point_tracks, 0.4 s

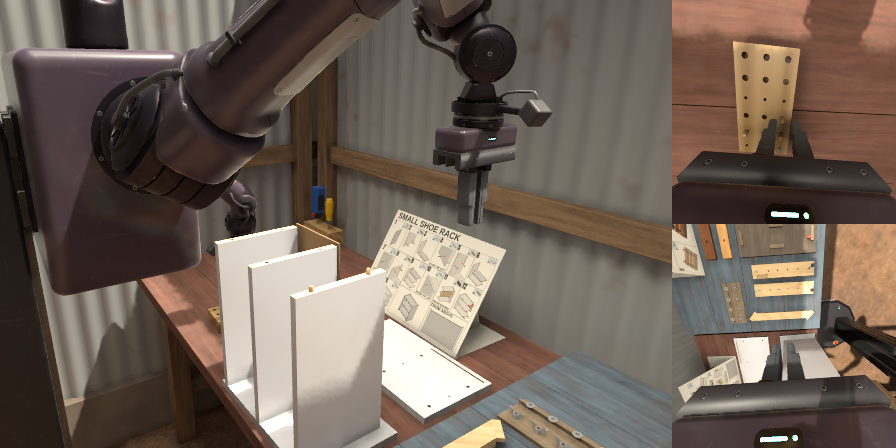R 183 -12 682, 0 95 31, -81 18 -56, 7. L -271 193 1455, -1 95 31, -53 -27 80, 20. Base. Camera 711, 1 -95 -31
0: (476.5, 125.3, 0.645)
1: (475.6, 212.3, 0.690)
2: (462.4, 215.8, 0.675)
10: (240.2, 250.7, 1.418)
11: (239.5, 286.6, 1.471)
12: (244.8, 291.7, 1.439)
base: (0.000, 0.000, 0.000)

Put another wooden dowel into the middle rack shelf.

0: (476.6, 125.4, 0.645)
1: (476.0, 212.3, 0.690)
2: (462.2, 216.0, 0.674)
10: (240.3, 250.7, 1.416)
11: (239.6, 286.7, 1.469)
12: (244.8, 291.8, 1.437)
